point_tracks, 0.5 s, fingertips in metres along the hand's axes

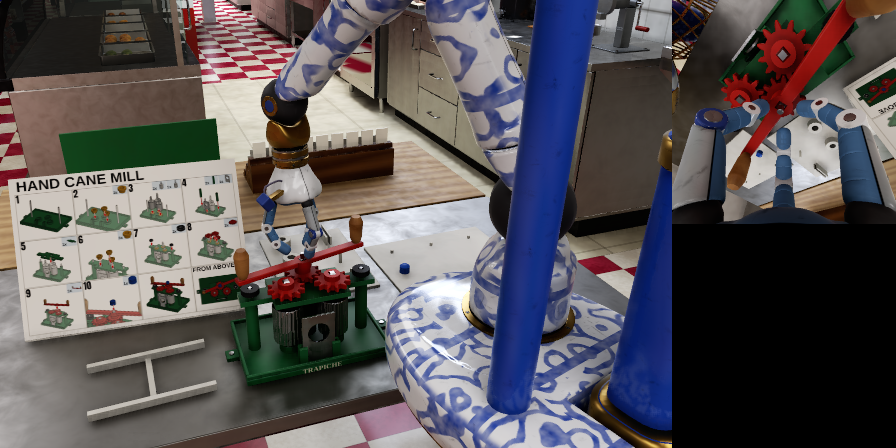R -62 37 1058, 7 91 40, -57 -29 77, 33, tips 0 -27 146, 21 12 146, -20 11 145. Base. Camera 689, -1 -90 -44
0: (292.2, 179.1, 1.010)
1: (307.5, 249.4, 1.037)
2: (291.4, 239.7, 1.078)
3 thumb: (0.000, -0.027, 0.146)
4 index: (0.021, 0.012, 0.146)
5 middle: (-0.020, 0.011, 0.145)
base: (0.000, 0.000, 0.000)

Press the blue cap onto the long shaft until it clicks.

0: (310.0, 159.5, 1.090)
1: (324.0, 224.6, 1.121)
2: (306.9, 217.1, 1.157)
3 thumb: (0.000, -0.024, 0.147)
4 index: (0.021, 0.013, 0.147)
5 middle: (-0.021, 0.012, 0.147)
